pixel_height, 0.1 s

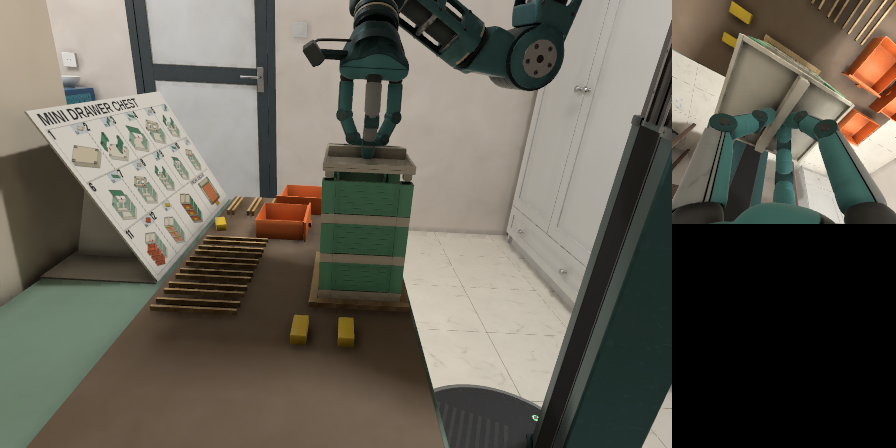R 50 110 576, 0 100 0, 2 0 100, 5, tips 0 -19 151, 5 3 152, -5 3 151. Base. Camera 345, 2 38 93, 100 -5 0

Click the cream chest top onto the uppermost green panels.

R366150228501499500519t500524486i470483473m529484474 B500500500
